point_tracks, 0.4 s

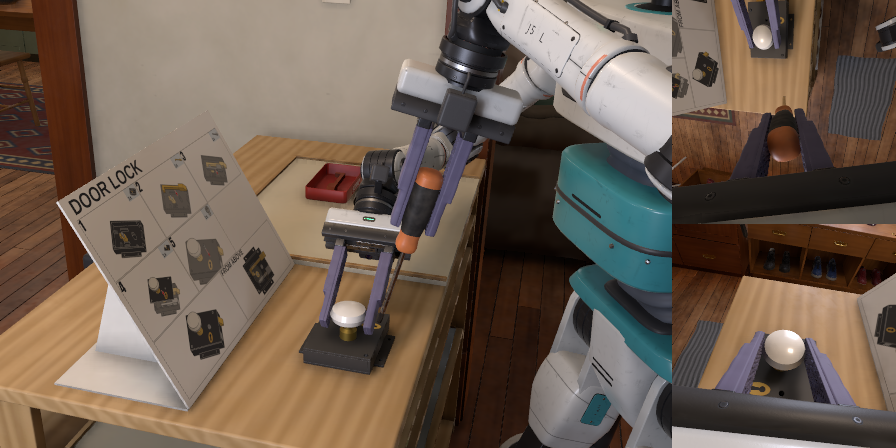R 16 133 1069, -23 84 -49, -96 -13 24, 51. L 90 -7 871, -26 87 41, 96 28 1, 29. Base. Camera 610, 2 -91 -40
0: (365.0, 245.0, 1.127)
1: (371.3, 323.1, 1.060)
2: (321.8, 314.9, 1.077)
10: (448.7, 118.5, 0.822)
11: (434.9, 223.3, 0.871)
12: (393.6, 211.1, 0.871)
base: (0.000, 0.000, 0.000)

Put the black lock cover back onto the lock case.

0: (365.0, 244.8, 1.128)
1: (378.8, 324.0, 1.058)
2: (314.7, 313.4, 1.080)
10: (448.9, 118.2, 0.822)
11: (423.5, 219.6, 0.871)
12: (405.4, 214.2, 0.871)
